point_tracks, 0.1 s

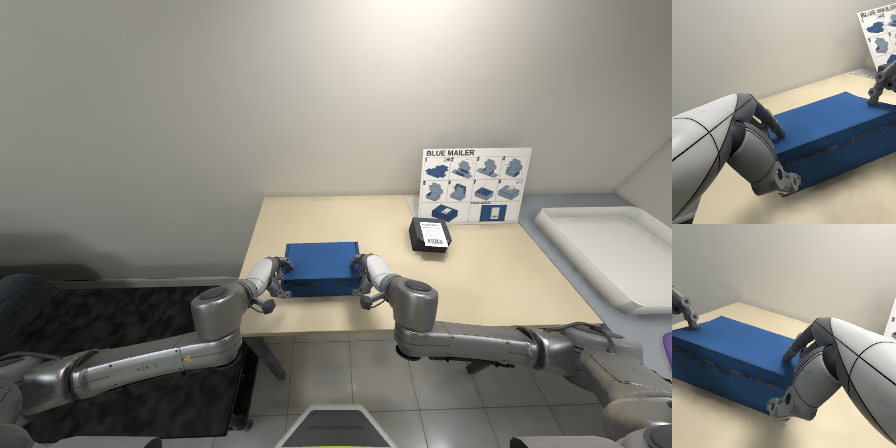R 51 155 643, -42 48 77, -3 -86 51, 38, tips 13 14 134, 17 89 135, 7 47 80, -11 44 71. L -133 161 638, 40 46 80, 3 86 -51, 37, tips 13 -15 134, 16 -90 136, 7 -47 81, -10 -44 71. Base. Head 0 45. Camera 666, 0 -71 -71
0: (376.0, 263.0, 0.550)
1: (353.4, 287.3, 0.628)
2: (351.9, 267.4, 0.658)
3: (0.013, 0.014, 0.134)
4: (0.017, 0.089, 0.135)
5: (0.007, 0.047, 0.080)
6: (-0.011, 0.044, 0.071)
10: (260.4, 266.8, 0.542)
11: (287.5, 289.6, 0.623)
12: (289.0, 269.7, 0.652)
13: (0.013, -0.015, 0.134)
14: (0.016, -0.090, 0.136)
15: (0.007, -0.047, 0.081)
16: (-0.010, -0.044, 0.071)
base: (0.000, 0.000, 0.000)
head: (0.000, 0.785)

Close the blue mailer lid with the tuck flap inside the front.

0: (375.3, 266.6, 0.558)
1: (353.1, 290.4, 0.636)
2: (351.6, 270.4, 0.666)
3: (0.012, 0.013, 0.134)
4: (0.016, 0.089, 0.135)
6: (-0.011, 0.044, 0.070)
10: (261.6, 270.3, 0.550)
11: (288.3, 293.1, 0.630)
12: (289.8, 272.4, 0.661)
13: (0.012, -0.013, 0.134)
14: (0.016, -0.092, 0.136)
